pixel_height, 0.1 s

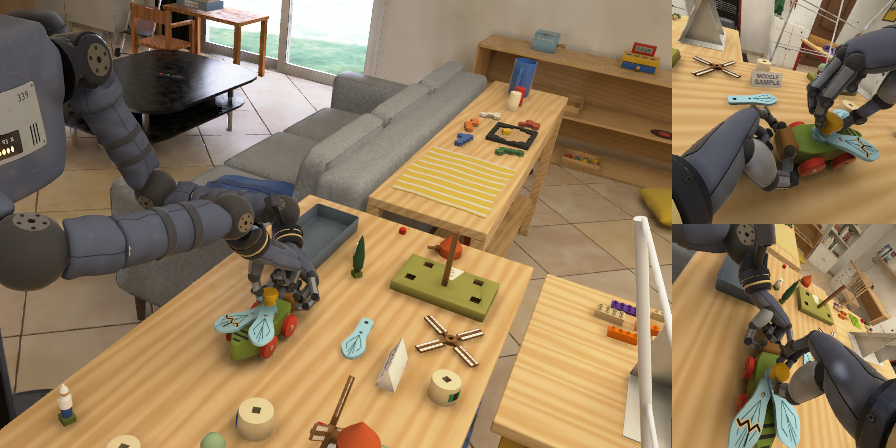R -44 685 950, -1 100 0, 75 1 66, 24, tips 15 27 124, 24 66 126, 6 65 125, -10 41 57, -21 41 52. L -20 753 1001, -35 60 -72, -90 0 44, 26, tips 17 -21 107, 17 -78 109, 6 -45 62, -10 -43 56, -22 -42 51. Camera 781, 6 49 87, 99 -11 0

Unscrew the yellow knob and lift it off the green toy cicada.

R269291096500465500486t502519495i498488497m500492497r499501499l500500500 L282306028500500500485t502484493i502520493m500500500r500501500l500500500
